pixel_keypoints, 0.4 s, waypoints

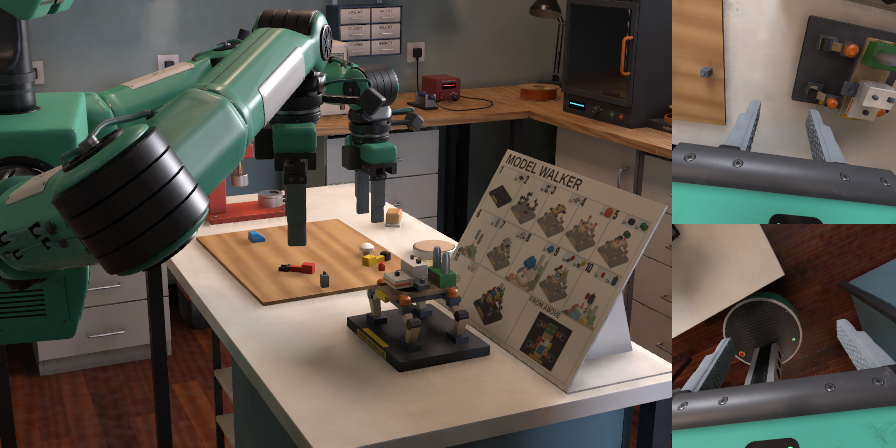R -48 -5 1129, 1 96 29, 7 29 -96, 110. L 57 -22 1609, 1 96 28, 38 26 -89, 50. Base. Camera 1425, -1 -96 -28

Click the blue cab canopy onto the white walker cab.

R457343500 L491355579498459579483445576 B500500500
